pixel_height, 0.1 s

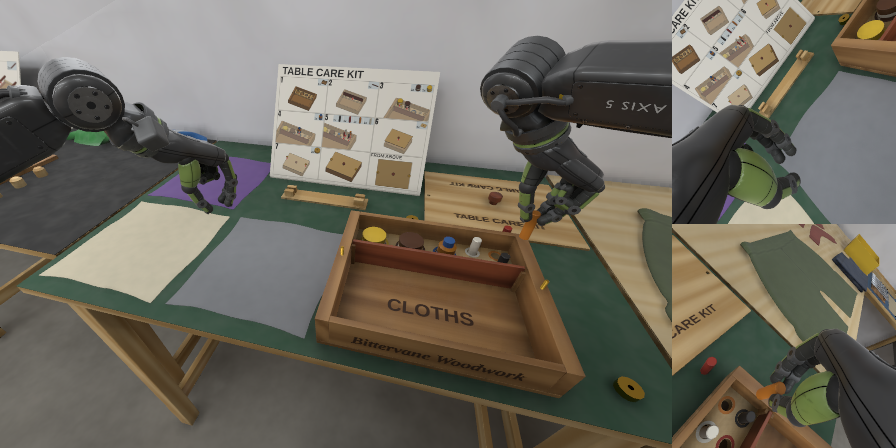R 314 270 361, 0 100 -1, 100 0 -6, 7, tips 14 35 125, 24 58 126, 7 55 125, -10 43 56, -22 42 51. L -209 285 416, 0 100 0, -62 0 -78, 18, tips 14 -31 124, 24 -64 126, 6 -63 125, -10 -40 66, -21 -40 59. Base. Camera 414, 0 63 78, 100 0 0

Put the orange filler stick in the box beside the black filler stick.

R518215127501500500493t501508498i499495499m500497499r500500501l500500500 L215201129500500500499t500500500i500500500m500500500r500501500l500500500 B500500500
